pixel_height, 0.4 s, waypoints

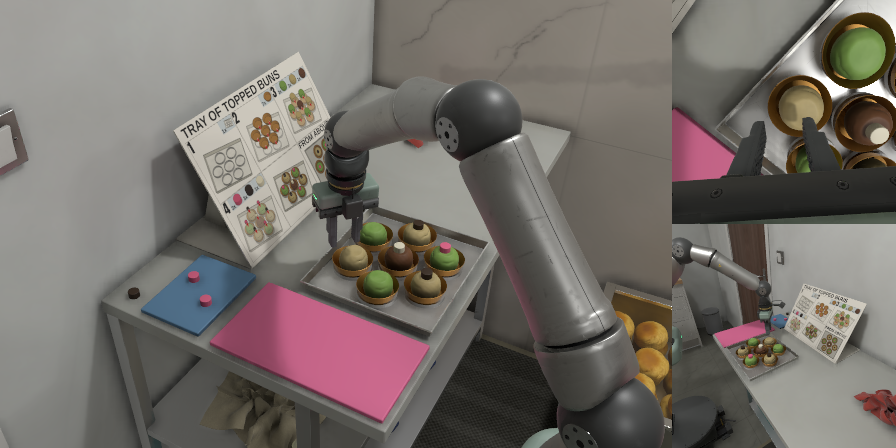R 16 778 1022, -2 100 5, 94 0 35, 35. Base. Camera 863, 0 59 81, 100 0 0

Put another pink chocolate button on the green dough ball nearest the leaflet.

R265241085509500504500 B500500500
